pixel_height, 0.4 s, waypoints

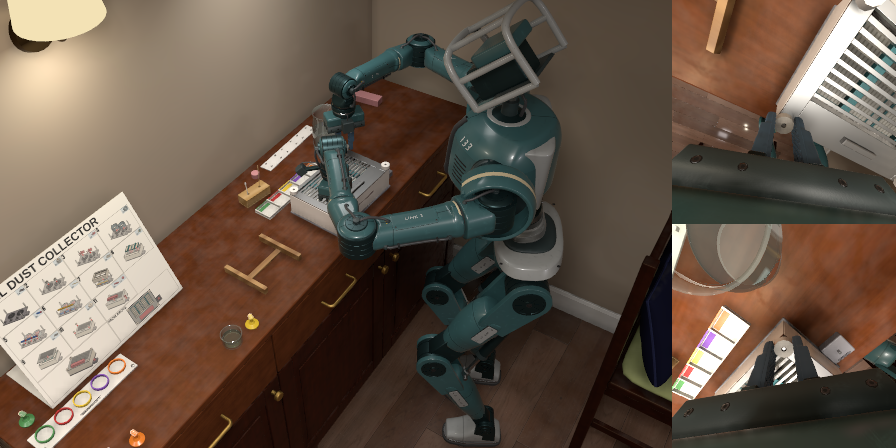R -18 1268 1640, 0 100 0, 95 0 30, 24. L -47 1268 1364, 0 100 0, 35 0 94, 23. Base. Camera 1359, -2 70 72, 100 4 0

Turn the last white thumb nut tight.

R344145092500602500477 L334208092500603500477 B500500500
